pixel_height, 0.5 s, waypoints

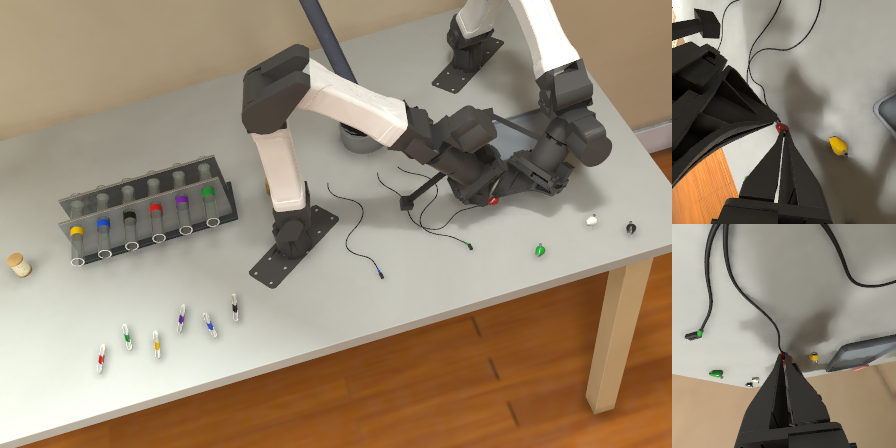R 86 1098 916, 58 80 18, -25 -3 97, 5. L 120 1093 933, -54 78 -33, 47 60 65, 4. Camera 1126, -13 77 63, 99 17 0

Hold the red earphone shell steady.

R480201028498501500495 L497190033500500500496
